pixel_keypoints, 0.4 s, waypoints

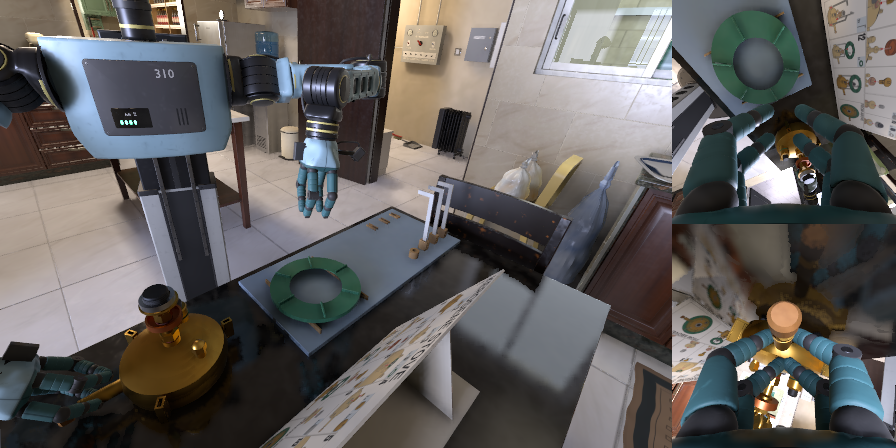R -376 256 479, 66 39 65, -67 -8 73, 14, tips 18 -16 130, 19 14 130, -19 5 130, -19 -5 130. L -44 -32 605, -12 94 31, 35 33 -88, 21, tips 18 19 131, 19 -18 131, -19 -18 131, -19 18 131. Base. Camera 1302, 5 -86 -51

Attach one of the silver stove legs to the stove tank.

R157734501263745511261737489t500513495i501478489m500479488r500522488 L536367619528452625529444628t500500500i500499500m500500500r500500500 B500500500
